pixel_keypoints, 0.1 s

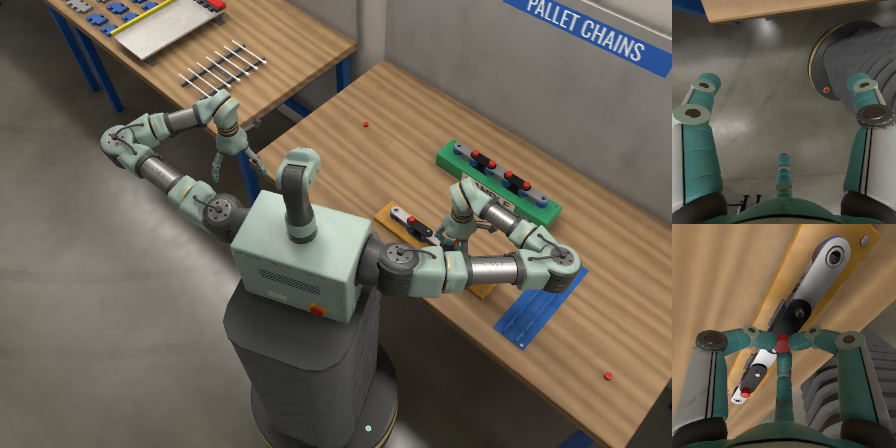R 343 60 1617, 5 56 83, -70 61 -38, 13, tips 0 -17 132, 12 7 132, -11 7 132. L -294 -179 1688, 4 56 83, 94 27 -23, 142, tips 0 82 147, 71 -41 147, -71 -41 147. Base. Camera 2294, -4 -56 -83

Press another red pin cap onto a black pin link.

R612490509609521507605528510t500514491i481489483m519489483 L394369500 B500500500
